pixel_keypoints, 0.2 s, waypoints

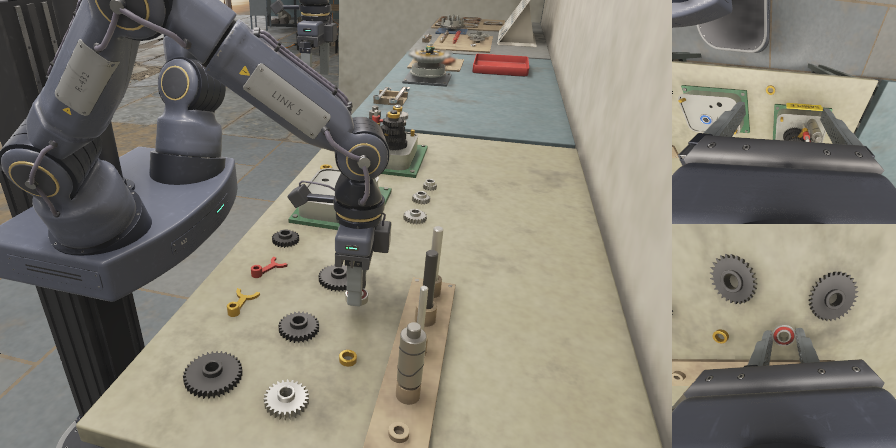R 31 97 784, 0 87 49, 19 -48 86, 34. L -46 -345 1211, 0 87 49, 29 -47 84, 110. Base. Camera 1358, 0 -87 -49

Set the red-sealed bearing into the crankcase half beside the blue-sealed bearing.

R521455557518567559519545546 L479195500 B500500500
